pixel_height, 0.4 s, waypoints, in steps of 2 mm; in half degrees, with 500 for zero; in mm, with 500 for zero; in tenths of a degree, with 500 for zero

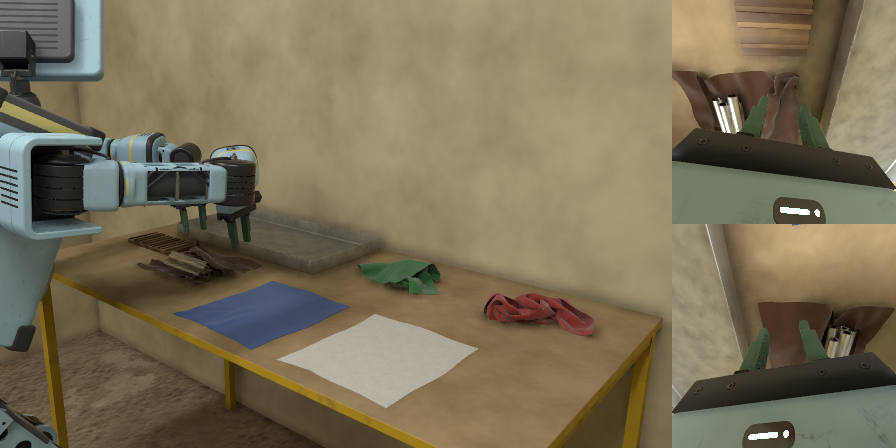R -250 482 1632, 10 99 5, -47 9 -88, 42. L -401 482 1758, 5 99 9, 79 -9 61, 42. Base. Camera 1366, 0 26 97, 100 -1 0

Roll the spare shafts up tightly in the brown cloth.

R228239447511451478500 L181226447524549493500
